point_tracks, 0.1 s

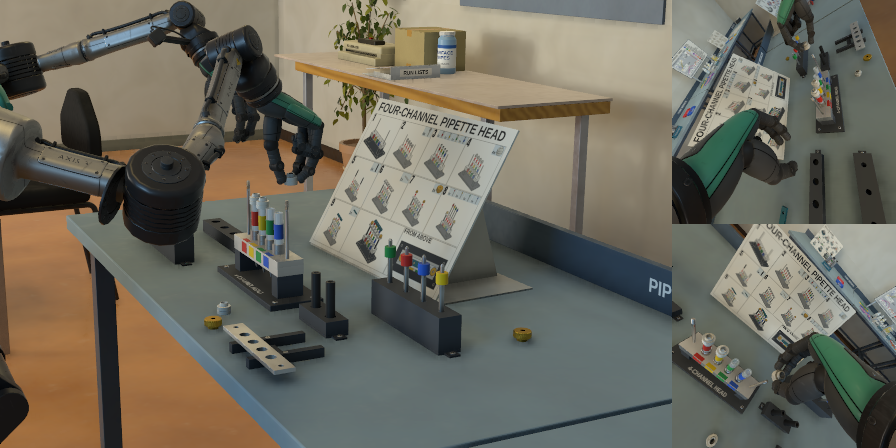R -68 -77 1711, 0 97 24, 82 -14 55, 14, tips 15 30 125, 24 59 125, 6 59 125, -10 41 61, -21 40 55. L -189 -161 1978, 0 97 24, -82 -14 55, 33, tips 15 -23 125, 23 -71 125, 6 -71 126, -10 -40 66, -21 -39 60. Base. Camera 548, 0 -97 -24
0: (289.8, 94.1, 1.682)
1: (280.9, 173.7, 1.701)
2: (299.7, 171.2, 1.720)
3: (0.015, 0.030, 0.125)
4: (0.024, 0.059, 0.125)
5: (0.006, 0.059, 0.125)
6: (-0.010, 0.041, 0.061)
7: (-0.021, 0.040, 0.055)
10: (226.7, 63.7, 1.949)
11: (216.6, 130.5, 1.993)
12: (239.9, 133.4, 1.963)
13: (0.015, -0.023, 0.125)
14: (0.023, -0.071, 0.125)
15: (0.006, -0.071, 0.126)
16: (-0.010, -0.040, 0.066)
17: (-0.021, -0.039, 0.060)
base: (0.000, 0.000, 0.000)

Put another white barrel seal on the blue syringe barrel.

0: (277.5, 102.6, 1.710)
1: (272.8, 180.3, 1.733)
2: (283.6, 178.8, 1.745)
3: (0.016, 0.036, 0.124)
4: (0.024, 0.057, 0.124)
5: (0.006, 0.057, 0.124)
7: (-0.021, 0.040, 0.056)
10: (226.6, 63.4, 1.948)
11: (216.7, 130.2, 1.993)
12: (240.1, 133.1, 1.963)
